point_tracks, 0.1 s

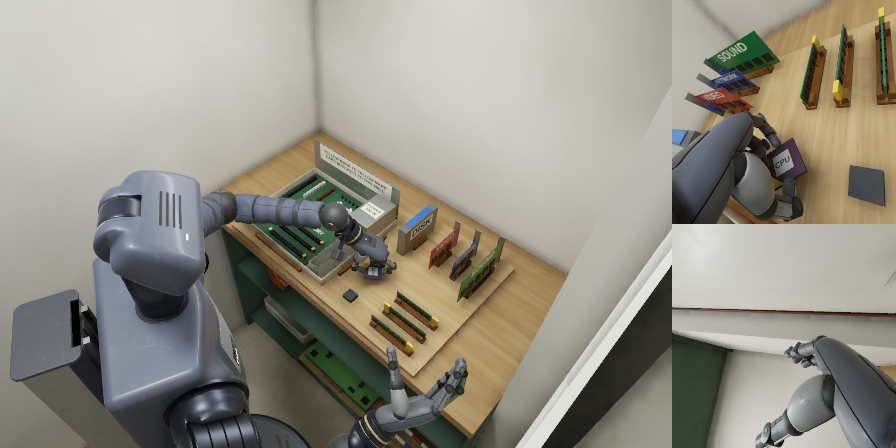R 152 231 811, 17 -99 -1, 98 17 -11, 96, tips 15 -12 123, 21 106 124, 4 106 125, -13 107 122, -28 104 102. L 101 135 1325, 2 69 73, -99 -7 9, 27, tips 17 -18 107, 16 -77 108, 7 -45 63, -10 -42 56, -22 -42 51. Base. Camera 1088, -2 -69 -72
0: (412.7, 429.9, 0.811)
1: (390.8, 353.0, 0.817)
2: (459.7, 367.0, 0.804)
3: (0.015, -0.012, 0.123)
4: (0.021, 0.106, 0.124)
5: (0.004, 0.106, 0.125)
6: (-0.013, 0.107, 0.122)
7: (-0.028, 0.104, 0.102)
10: (373.5, 243.4, 1.238)
11: (363.1, 271.3, 1.327)
12: (380.2, 272.7, 1.323)
13: (0.017, -0.018, 0.107)
14: (0.016, -0.077, 0.108)
15: (0.007, -0.045, 0.063)
16: (-0.010, -0.042, 0.056)
17: (-0.022, -0.042, 0.051)
base: (0.000, 0.000, 0.000)

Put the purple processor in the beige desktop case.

0: (412.8, 429.9, 0.812)
1: (390.9, 353.1, 0.817)
2: (459.8, 367.0, 0.804)
10: (373.7, 241.0, 1.232)
11: (365.9, 269.5, 1.320)
12: (377.7, 270.5, 1.317)
13: (0.017, -0.022, 0.106)
14: (0.017, -0.071, 0.106)
16: (-0.011, -0.044, 0.056)
17: (-0.021, -0.041, 0.052)
